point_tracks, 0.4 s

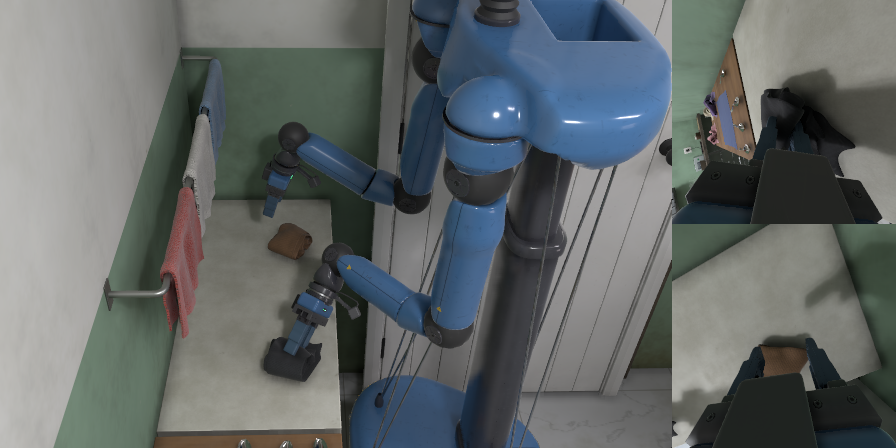R -166 -52 1883, -28 71 64, 22 -60 77, 60. L -93 278 1586, -44 89 -11, 35 28 90, 22. Base. Camera 2014, 2 -79 -62
0: (282.5, 168.5, 1.807)
1: (267.4, 212.2, 1.853)
2: (276.2, 194.6, 1.914)
10: (317.0, 299.4, 1.599)
11: (296.8, 349.4, 1.605)
12: (289.2, 347.0, 1.568)
base: (0.000, 0.000, 0.000)

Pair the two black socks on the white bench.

0: (282.5, 168.4, 1.806)
1: (267.4, 212.1, 1.853)
2: (276.2, 194.5, 1.914)
10: (318.6, 292.2, 1.592)
11: (300.8, 342.0, 1.609)
12: (292.6, 341.2, 1.571)
